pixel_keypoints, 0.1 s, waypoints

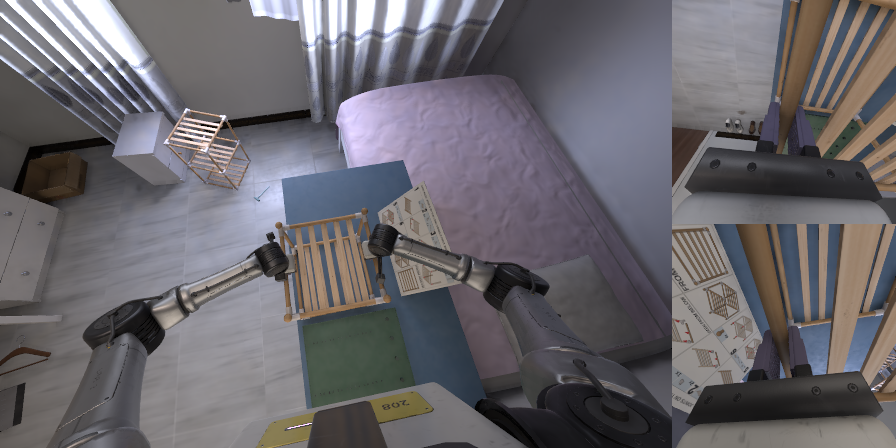R 136 108 808, 0 36 93, -98 17 -6, 14. L -179 161 788, 0 37 93, 98 -17 6, 14. Base. Camera 1064, 0 -36 -93

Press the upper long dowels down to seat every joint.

R542529500539542499534543500 L440556499451566498446567500 B500500500
